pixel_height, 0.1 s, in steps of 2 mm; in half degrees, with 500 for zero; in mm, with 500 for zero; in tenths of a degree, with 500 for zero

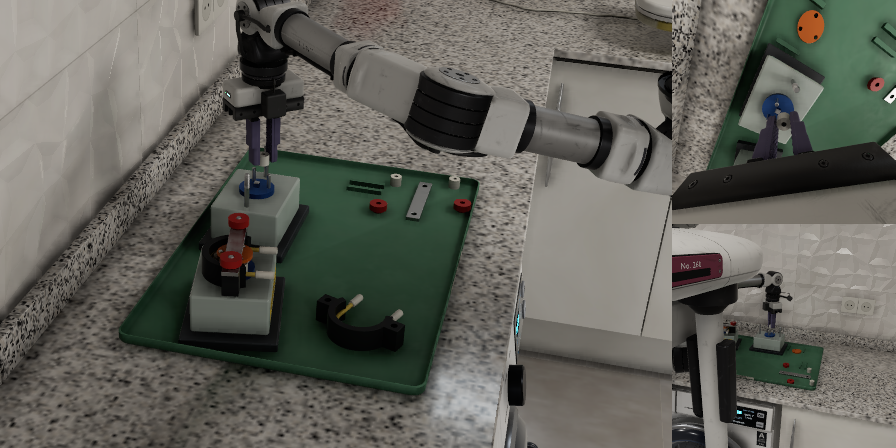R -73 728 1527, 1 100 0, 88 -1 48, 18. Base. Camera 1762, 2 48 88, 100 -5 0

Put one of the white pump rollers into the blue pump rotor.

R254152515500501501483
